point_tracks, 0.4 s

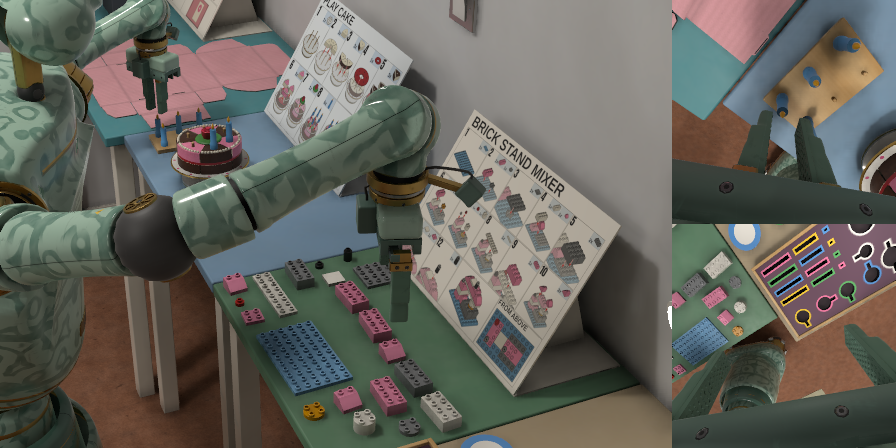R 68 69 1330, -1 86 51, 6 51 -86, 110. L -377 -249 2353, 0 86 50, 80 30 -52, 23. Base. Camera 1081, 1 -86 -51
0: (395.9, 193.1, 1.268)
1: (386.8, 251.9, 1.386)
2: (398.3, 313.1, 1.274)
10: (150.9, 50.8, 2.292)
11: (163.0, 107.1, 2.342)
12: (148.2, 102.0, 2.364)
base: (0.000, 0.000, 0.000)

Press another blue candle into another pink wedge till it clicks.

0: (396.1, 193.3, 1.268)
1: (386.9, 252.1, 1.386)
2: (398.5, 313.2, 1.274)
10: (151.6, 61.3, 2.305)
11: (163.7, 117.1, 2.355)
12: (148.9, 111.9, 2.377)
